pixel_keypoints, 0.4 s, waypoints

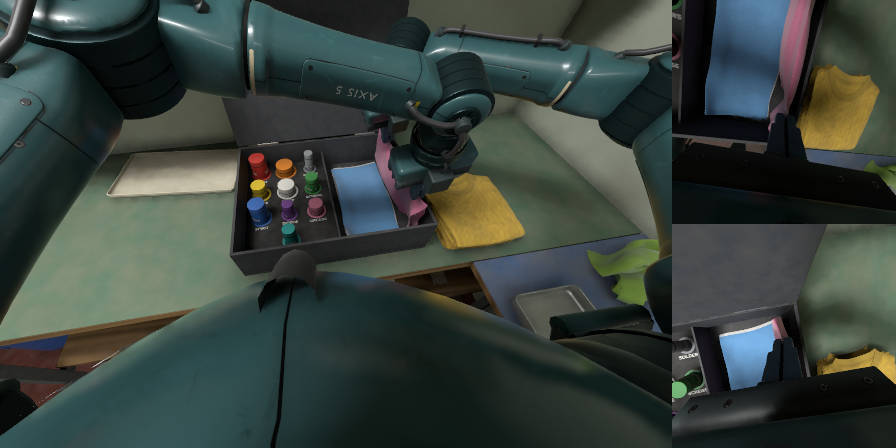R 116 -199 548, 9 22 97, 97 -25 -3, 2. L 150 -60 446, 12 35 93, 97 -24 -4, 2. Base. Head -8 55. Camera 457, 0 -57 -82

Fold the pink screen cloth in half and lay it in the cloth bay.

R540331524530385520542381519 L572412536569461530555467530 B500500500 E500500
